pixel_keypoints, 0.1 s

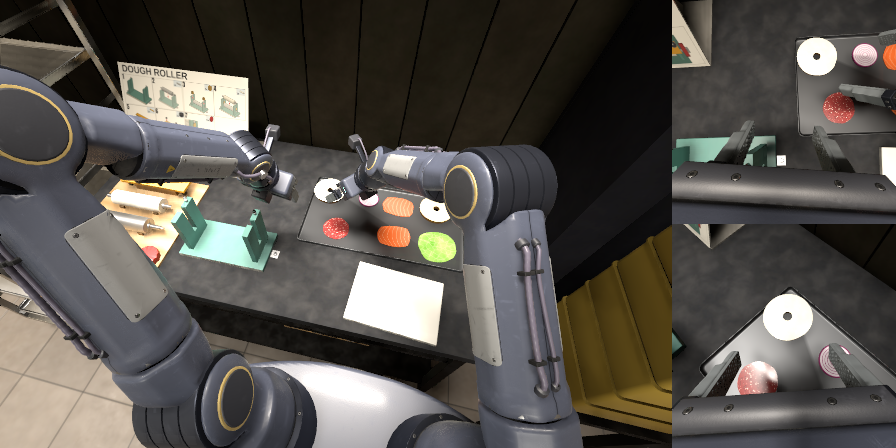R 29 -95 859, -35 10 93, 80 -48 35, 105. L -135 -75 759, 8 17 98, 94 32 -13, 69. Base. Camera 748, 0 -59 -81

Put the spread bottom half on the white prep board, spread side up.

R523428526486454526523428521 L430429497461464496427447496 B500500500
